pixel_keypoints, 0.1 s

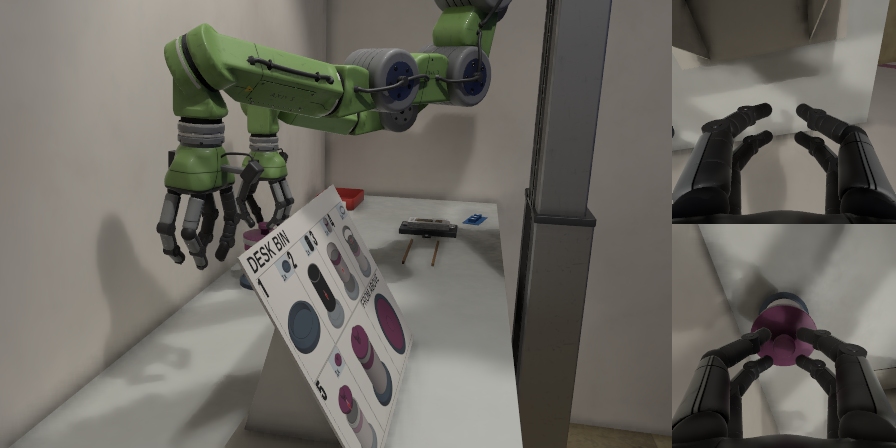R -151 -8 1297, -2 97 25, 92 11 -37, 27, tips 18 -22 147, 18 22 146, -18 22 146, -18 -21 147. L -186 39 836, -7 96 27, -42 22 -88, 26, tips 19 21 146, 18 -21 147, -18 -21 147, -18 21 146. Base. Camera 465, 2 -97 -26

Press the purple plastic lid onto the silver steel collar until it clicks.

R428392495419475495438479495t500500500m500500500r500500500 L365412500353548498375533502t500500500i500499501m500500500r500500501 B500500500
